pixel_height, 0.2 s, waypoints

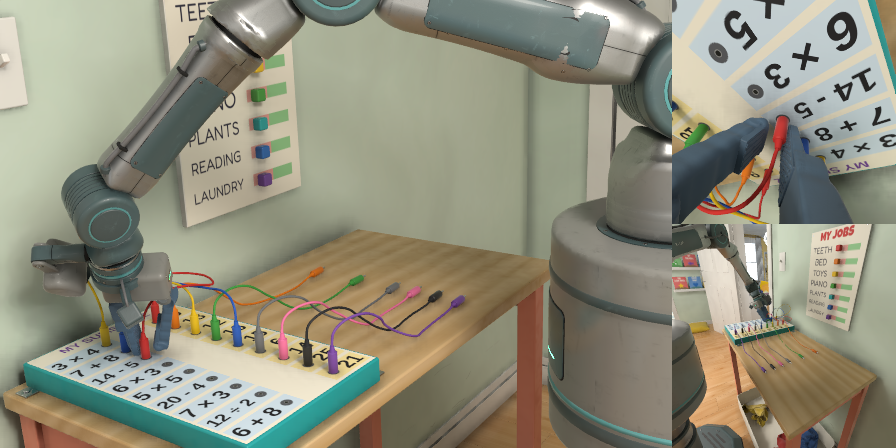R -290 479 1100, -1 89 45, -100 0 -2, 18. Base. Camera 535, -2 29 96, 100 5 0

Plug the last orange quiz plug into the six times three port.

R135318089497496500500 B500500500
